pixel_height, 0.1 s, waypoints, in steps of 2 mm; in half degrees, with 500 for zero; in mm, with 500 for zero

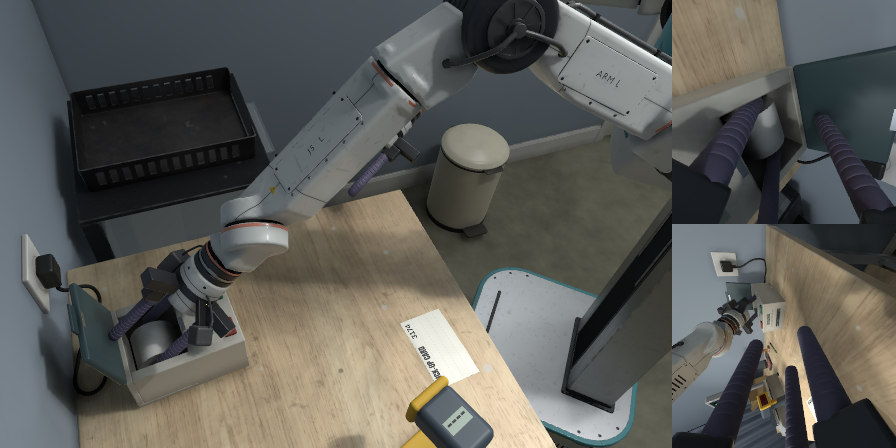R 38 680 682, -64 43 -64, -29 64 71, 49. L -245 728 393, -67 67 -31, -61 -74 -28, 73. Camera 1694, 4 76 65, 100 -5 0

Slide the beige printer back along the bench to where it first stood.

R339178507501500500500 L144337483500501499497
